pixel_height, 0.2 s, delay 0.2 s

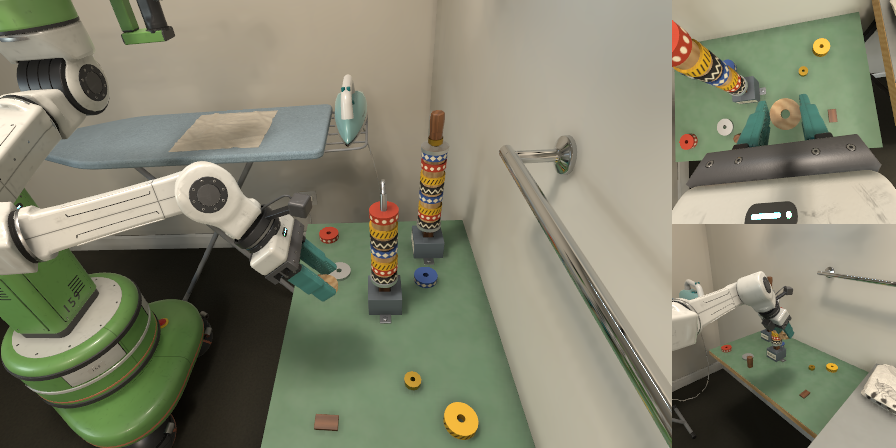R -56 423 399, 62 79 -2, -3 -1 -100, 43. Base. Camera 640, -6 62 78, 100 9 0

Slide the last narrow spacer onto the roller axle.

R342215306501491500490 B500500500
